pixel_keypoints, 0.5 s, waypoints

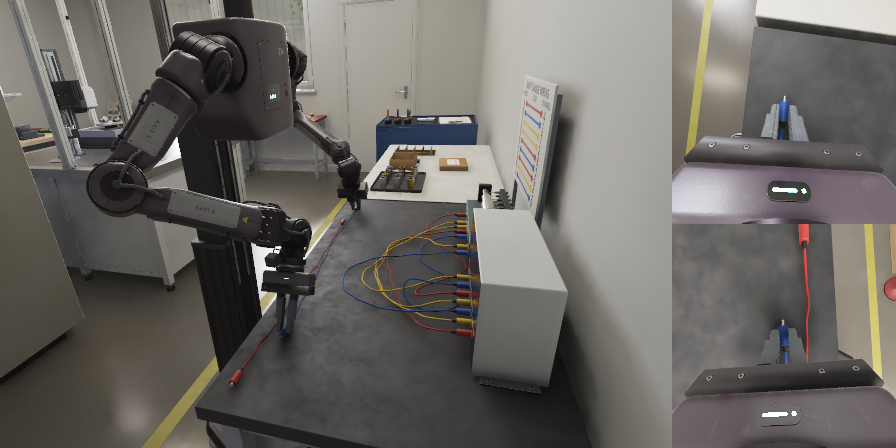R -113 227 856, -8 99 -11, -97 -5 25, 12. L 79 -70 1531, 17 60 78, 97 5 -25, 13. Base. Camera 551, -5 -92 -39

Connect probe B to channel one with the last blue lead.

R457535492461617493452617486 L516424479525456479520455479
